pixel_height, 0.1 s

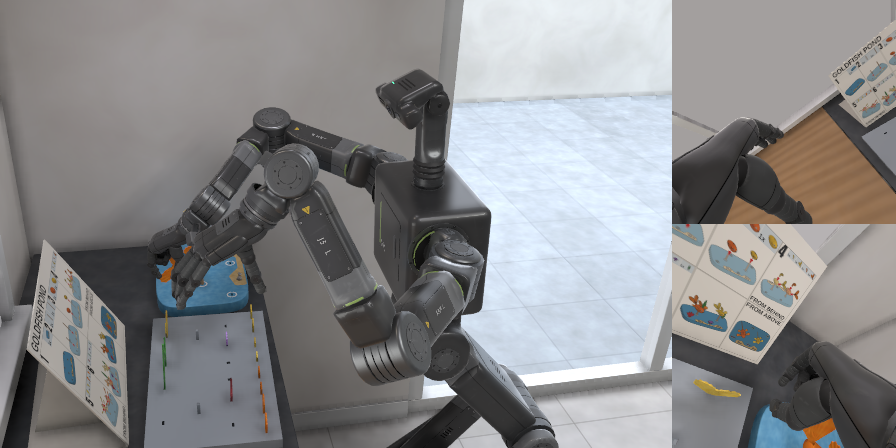R -375 930 1525, -5 99 10, -100 -5 4, 10, tips 15 30 124, 16 64 126, 6 44 74, -10 40 66, -22 39 59. L -154 607 954, 0 100 0, 98 0 20, 96, tips 15 12 123, 21 -106 124, 4 -106 125, -13 -107 122, -28 -104 102. Base. Camera 1089, 1 46 89, 100 -3 0

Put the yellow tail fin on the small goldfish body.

R164295122491487502499t500500500i500500500m500500499r500500500l501500500 L220289482 B500500500
